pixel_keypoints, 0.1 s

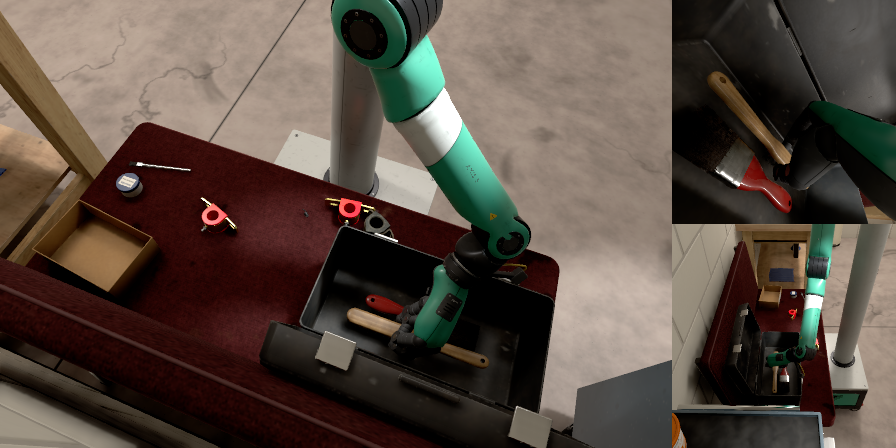R 118 198 814, -47 33 82, -35 78 -52, 15, tips 22 34 153, 23 83 155, 9 56 78. Camera 844, 2 -48 -88

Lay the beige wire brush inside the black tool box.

R606642491566642494561671491t500495500i499504500m500499501
